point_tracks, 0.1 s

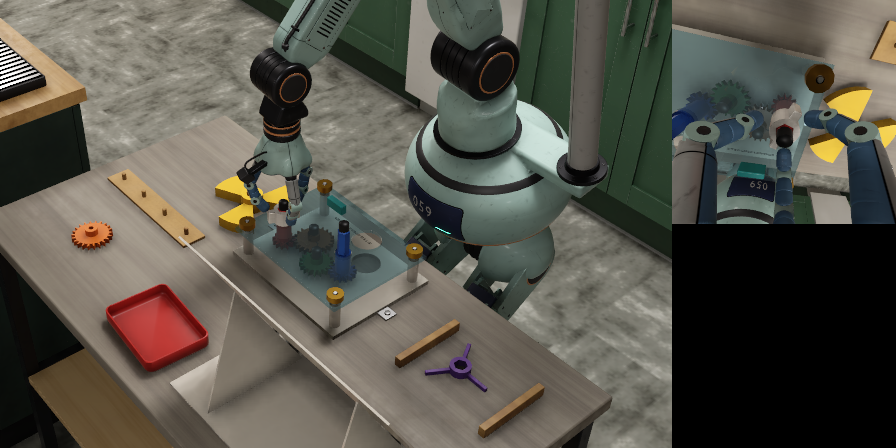R -88 -30 1685, -1 77 63, -37 -59 72, 49, tips 0 -33 147, 28 16 147, -28 16 147. Base. Camera 1115, 2 -78 -63
0: (281.6, 146.8, 1.609)
1: (290.0, 217.2, 1.660)
2: (276.5, 193.4, 1.710)
3: (0.000, -0.033, 0.147)
4: (0.028, 0.016, 0.147)
5: (-0.028, 0.016, 0.147)
base: (0.000, 0.000, 0.000)

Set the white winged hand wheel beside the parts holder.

0: (281.8, 152.3, 1.616)
1: (290.0, 222.2, 1.667)
2: (276.6, 198.4, 1.717)
4: (0.029, 0.016, 0.147)
